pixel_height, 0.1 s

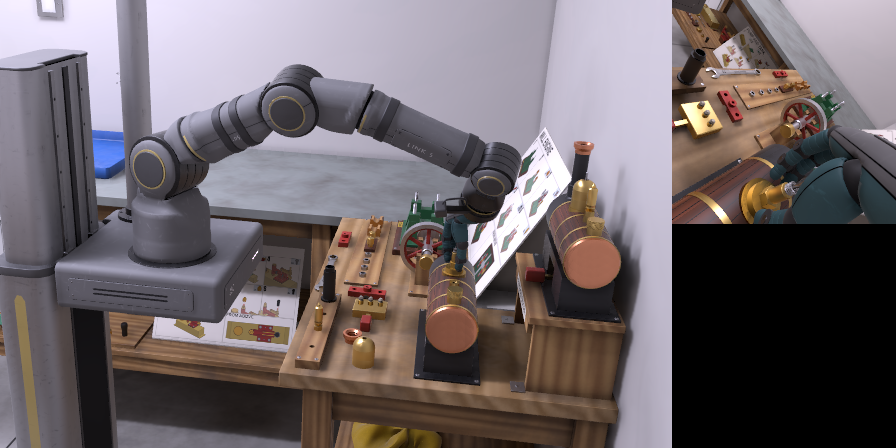R 219 488 1184, 0 100 0, -14 0 99, 27, tips 12 20 104, 20 59 105, 5 59 105. Base. Camera 636, 1 34 94, 100 -4 0

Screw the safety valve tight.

R454259147500500500493t500504500i500497500m500495500 B500500500
